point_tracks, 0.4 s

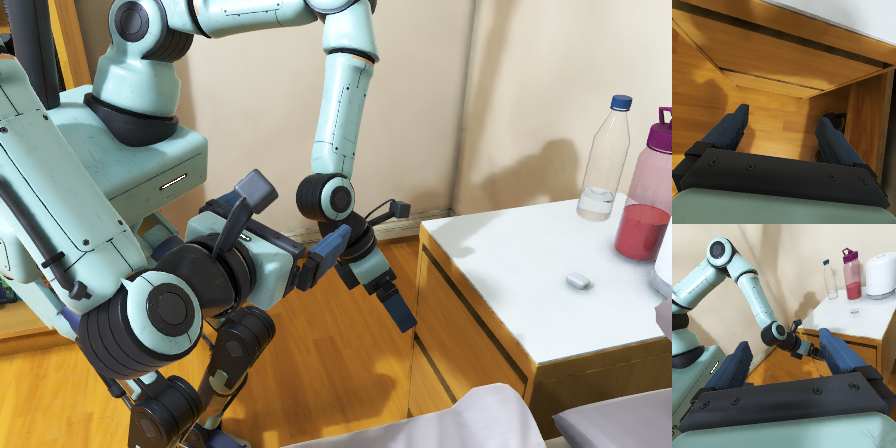R -42 -6 590, 42 -34 84, 86 43 -26, 94. L 93 128 912, 48 74 47, 26 39 -88, 94. Camera 787, 0 -86 -50
0: (226.6, 264.5, 0.490)
1: (249.0, 194.4, 0.605)
2: (342.3, 242.0, 0.575)
10: (358.3, 249.3, 0.856)
11: (406.3, 322.7, 0.862)
12: (381.2, 285.7, 0.963)

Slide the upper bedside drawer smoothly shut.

done
